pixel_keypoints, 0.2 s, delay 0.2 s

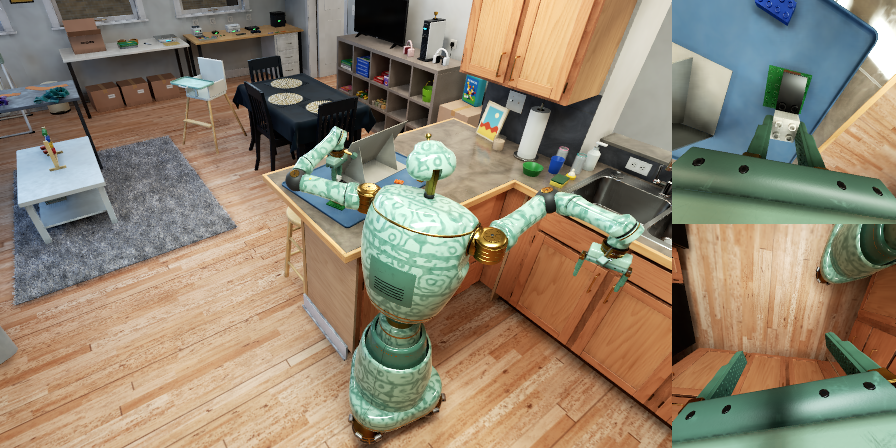R 853 182 1288, -1 80 60, -80 -36 47, 110. L 4 -223 1874, -1 79 61, -57 50 -65, 31. Base. Camera 1098, 0 -80 -60

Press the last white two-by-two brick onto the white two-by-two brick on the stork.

R773540500 L500395500499430506501428495
